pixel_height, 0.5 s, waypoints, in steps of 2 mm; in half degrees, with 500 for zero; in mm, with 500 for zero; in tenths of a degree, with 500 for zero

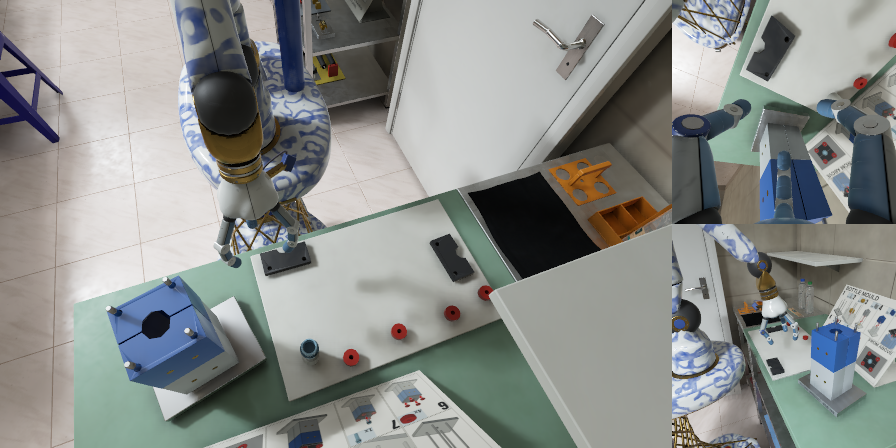R -117 546 276, 3 97 -25, 37 -24 -90, 84, tips 0 -50 146, 43 25 147, -43 25 146. Base. Camera 1535, 2 87 50, 100 -3 0

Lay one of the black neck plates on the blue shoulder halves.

R284259438527506501501t500500500i500499500m500500500 B500500500
